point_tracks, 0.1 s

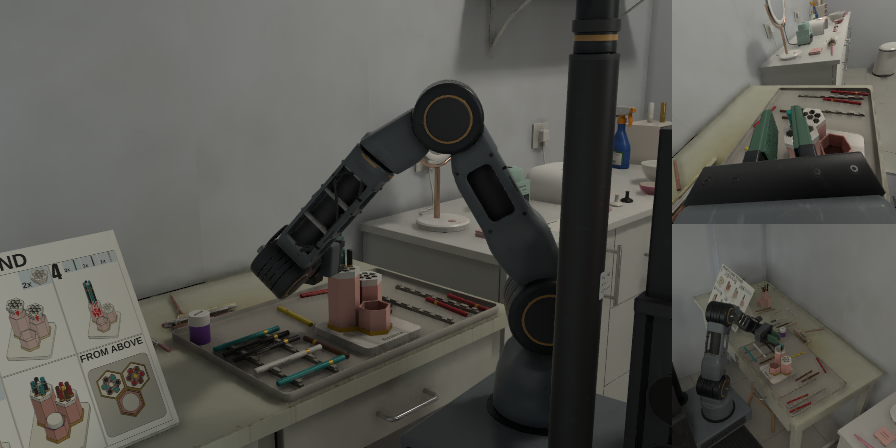R -10 38 1289, 39 -16 91, 92 15 -37, 20. Base. Camera 537, -2 -97 -25
0: (299.4, 258.8, 1.180)
1: (318.8, 243.0, 1.296)
2: (339.5, 246.5, 1.281)
base: (0.000, 0.000, 0.000)

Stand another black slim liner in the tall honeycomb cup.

0: (293.1, 252.8, 1.177)
1: (314.8, 248.3, 1.295)
2: (335.0, 252.9, 1.278)
